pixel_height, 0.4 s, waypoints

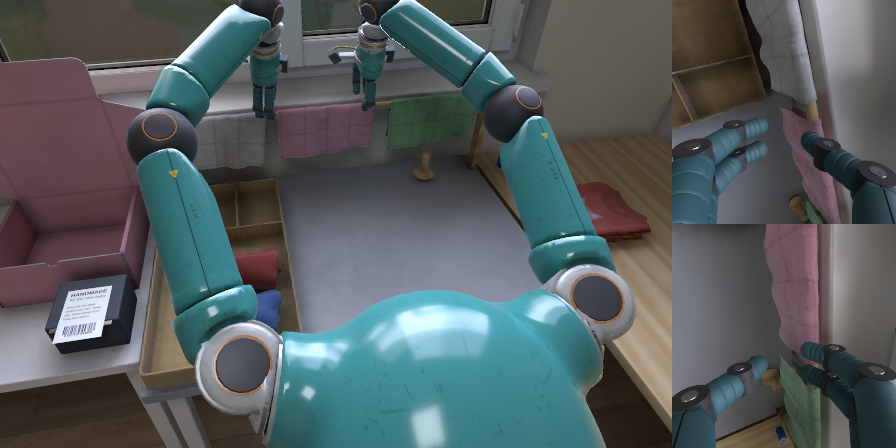R 59 451 945, -6 92 39, -13 -39 91, 29, tips 0 -23 145, 12 23 147, -12 22 147. L -142 447 904, -8 92 38, 13 -37 92, 29, tips 0 24 146, 12 -22 147, -12 -22 146. Base. Camera 721, 0 65 76, 100 0 0

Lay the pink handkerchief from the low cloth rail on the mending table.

R365086275503495498499t500500500i500499500m500500500 L284093274505466487500t500500500i500500500m500499500
